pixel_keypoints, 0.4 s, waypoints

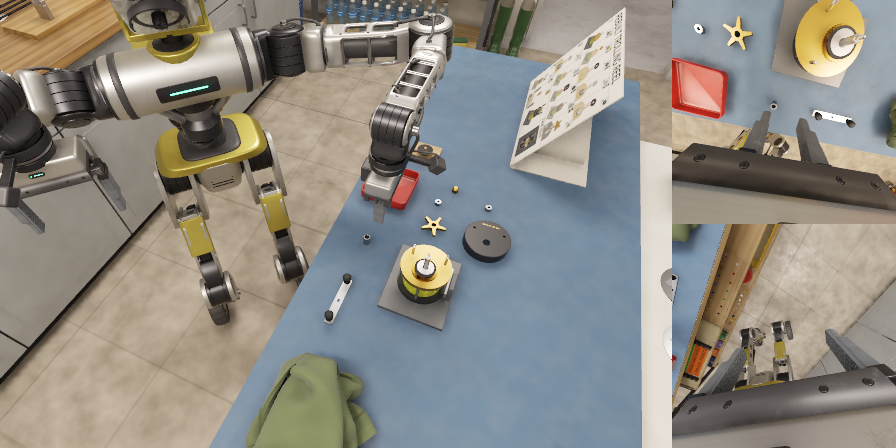R -399 -17 633, 2 61 79, -93 30 -21, 110. L 94 -31 815, 2 61 79, -39 73 -56, 37. Base. Camera 793, -2 -61 -79

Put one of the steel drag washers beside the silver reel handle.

R197397500 L606467396590549408598513411 B500500500
